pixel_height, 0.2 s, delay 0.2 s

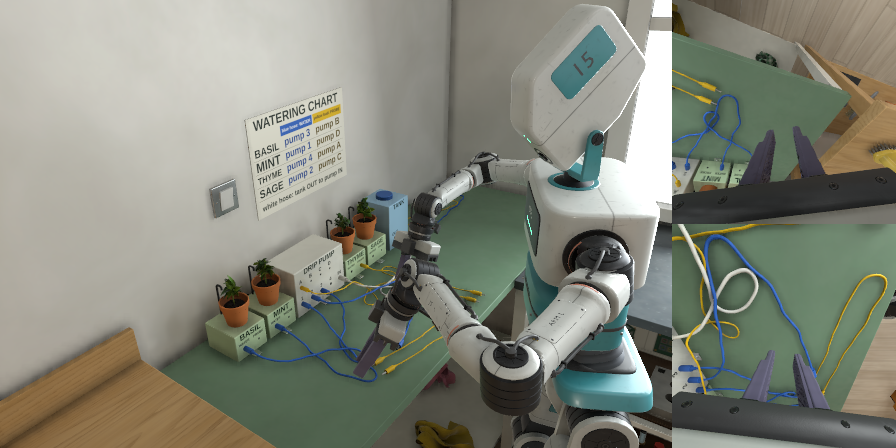R 134 876 1315, -30 92 -26, 66 0 -76, 31. L 8 801 939, -46 88 8, -19 -1 -98, 31. Base. Camera 955, -3 44 90, 100 6 0

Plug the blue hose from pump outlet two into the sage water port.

R400313068499466500500 L361363155 B500500500
